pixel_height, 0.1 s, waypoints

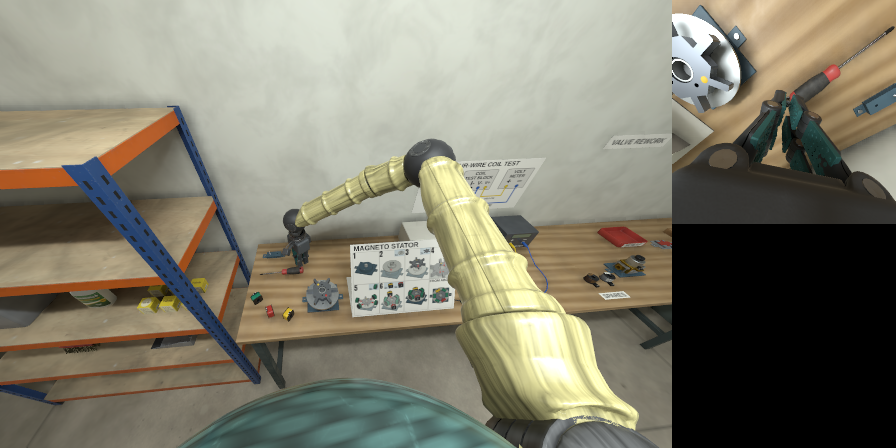R -149 762 620, 0 100 1, -65 0 76, 8. Base. Camera 876, 0 66 75, 100 0 0

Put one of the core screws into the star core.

R309265122499457499493
